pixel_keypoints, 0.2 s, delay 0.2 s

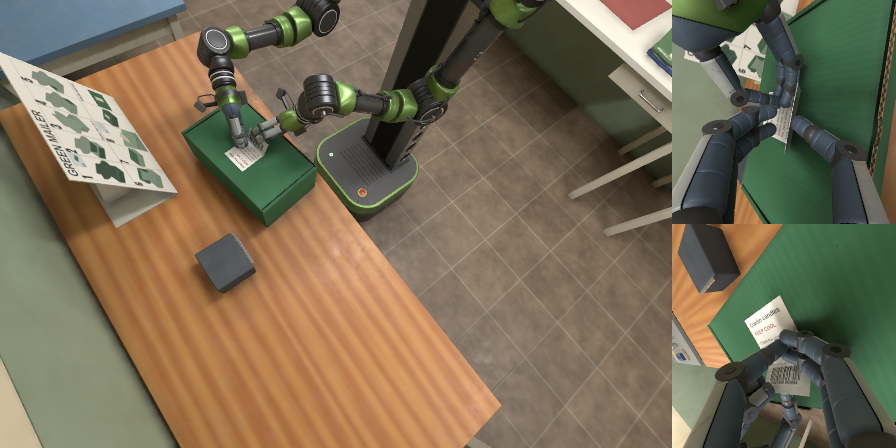R -266 -228 878, 7 76 64, -33 -59 74, 0, tips 0 -5 145, 12 4 146, -12 4 146. L -211 -238 871, -87 34 35, 28 -24 93, 15, tips 0 17 145, 12 -16 147, -12 -15 147. Base. Camera 934, 12 -32 -94

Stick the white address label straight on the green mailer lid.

R397325500410391500409386500t500501500i500500500m500499500 L459342500426371496421371505t500499501i500500500m500500500 B500500500
